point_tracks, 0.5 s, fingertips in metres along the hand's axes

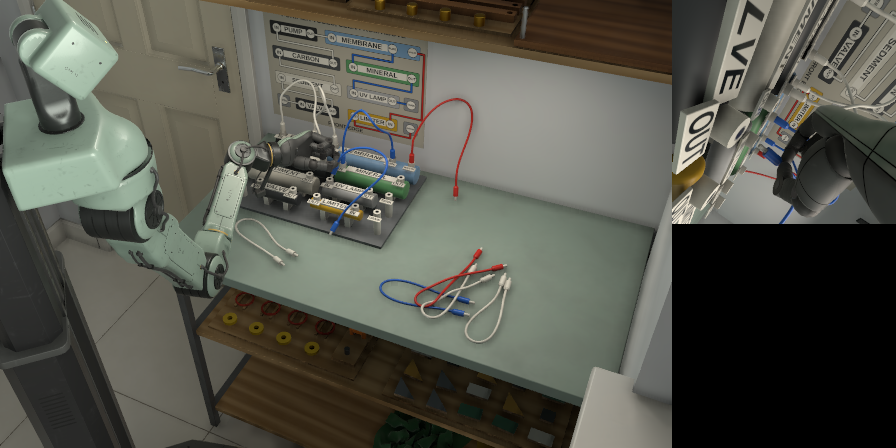R 8 -159 1906, 96 26 -10, 24 -58 78, 0, tips 23 51 130, 25 68 132, 8 54 76, -13 52 68. Base. Camera 1249, -4 -76 -65
0: (294.2, 150.0, 1.918)
1: (337.3, 163.6, 1.898)
2: (339.1, 159.7, 1.913)
3 thumb: (0.023, 0.051, 0.130)
4 index: (0.025, 0.068, 0.132)
5 middle: (0.008, 0.054, 0.076)
6 ring: (-0.013, 0.052, 0.068)
base: (0.000, 0.000, 0.000)

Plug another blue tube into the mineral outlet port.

0: (294.1, 152.9, 1.924)
1: (337.1, 166.5, 1.904)
2: (338.9, 162.6, 1.920)
3 thumb: (0.027, 0.075, 0.112)
4 index: (0.029, 0.044, 0.115)
6 ring: (-0.013, 0.052, 0.069)
